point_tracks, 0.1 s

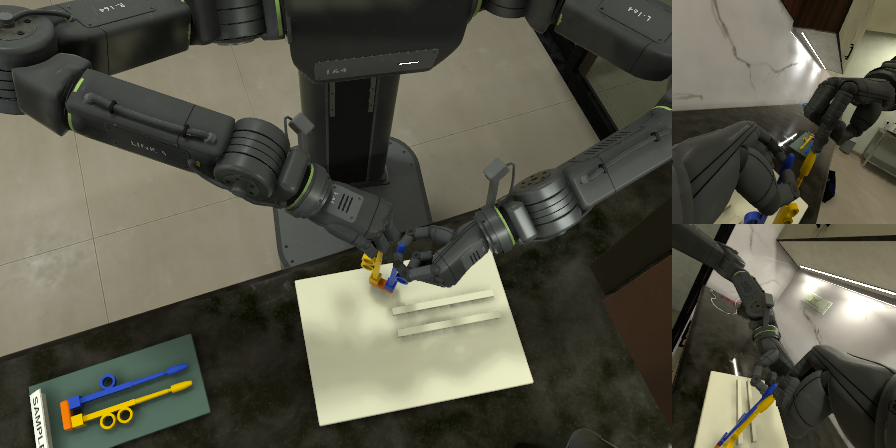R 57 12 746, 34 42 84, 87 21 -45, 0, tips 18 37 68, 15 40 104, 5 36 63, -8 34 56, -18 32 50. L 80 38 781, -86 -5 51, 32 -83 45, 1, tips 15 -28 91, 16 -47 92, 6 -37 57, -8 -35 50, -18 -34 45. Base. Camera 898, 0 -40 -91
0: (350.3, 188.1, 0.645)
1: (373.1, 230.4, 0.751)
2: (387.3, 233.8, 0.742)
3: (0.018, 0.037, 0.068)
4: (0.015, 0.040, 0.104)
5: (0.005, 0.036, 0.063)
6: (-0.008, 0.034, 0.056)
7: (-0.018, 0.032, 0.050)
10: (483.9, 259.2, 0.720)
11: (397.2, 244.9, 0.786)
12: (392.8, 258.7, 0.776)
13: (0.015, -0.028, 0.091)
14: (0.016, -0.047, 0.092)
15: (0.006, -0.037, 0.057)
16: (-0.008, -0.035, 0.050)
17: (-0.018, -0.034, 0.045)
base: (0.000, 0.000, 0.000)

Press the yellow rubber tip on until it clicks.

0: (351.0, 189.3, 0.650)
1: (373.6, 231.2, 0.755)
2: (387.7, 234.6, 0.746)
6: (-0.008, 0.033, 0.056)
7: (-0.018, 0.033, 0.050)
10: (483.9, 259.3, 0.720)
11: (397.0, 245.5, 0.786)
12: (393.0, 258.4, 0.777)
13: (0.016, -0.031, 0.090)
14: (0.016, -0.044, 0.090)
15: (0.006, -0.037, 0.056)
17: (-0.017, -0.034, 0.045)
